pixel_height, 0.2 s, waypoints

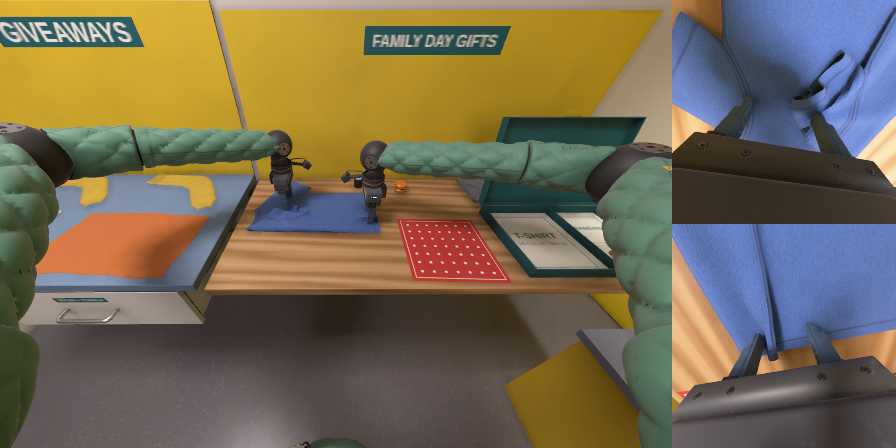R 114 479 609, 1 100 0, 0 0 100, 60. L -181 478 693, 0 100 -1, 0 -1 -100, 80. Base. Head 0 40. Camera 503, 0 65 76, 100 0 0

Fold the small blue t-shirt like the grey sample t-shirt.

R368211023499500501500 L287196024500500500500 B500501500 E503499
